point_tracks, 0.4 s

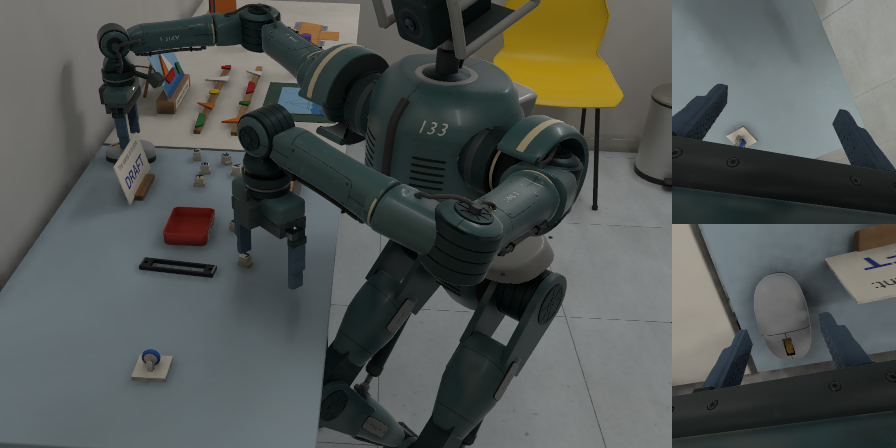R -444 -191 1743, 3 86 51, -4 51 -86, 71. L -98 54 1179, -3 86 52, 67 40 -63, 110. Base. Camera 1585, 3 -86 -52
0: (119.8, 81.6, 1.681)
1: (134.2, 125.7, 1.782)
2: (123.4, 143.4, 1.704)
10: (266.6, 188.1, 1.117)
11: (296.7, 280.1, 1.138)
12: (241.4, 242.0, 1.220)
base: (0.000, 0.000, 0.000)

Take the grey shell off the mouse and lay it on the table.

0: (119.3, 93.4, 1.695)
1: (133.6, 136.7, 1.795)
2: (123.0, 154.5, 1.718)
10: (266.6, 188.1, 1.117)
11: (296.7, 280.1, 1.138)
12: (241.5, 242.0, 1.220)
